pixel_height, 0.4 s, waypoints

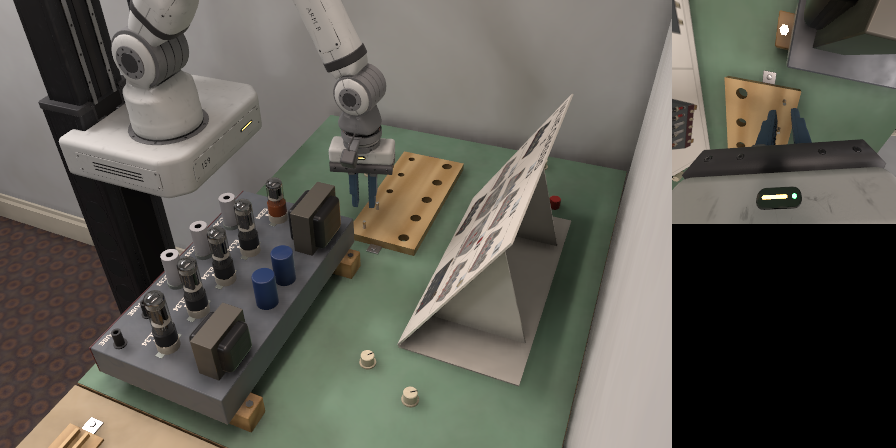R 13 712 959, 0 100 0, -98 0 18, 20. Base. Camera 795, -3 62 78, 100 6 0

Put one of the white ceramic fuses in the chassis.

R363219035500501500500 B500500500
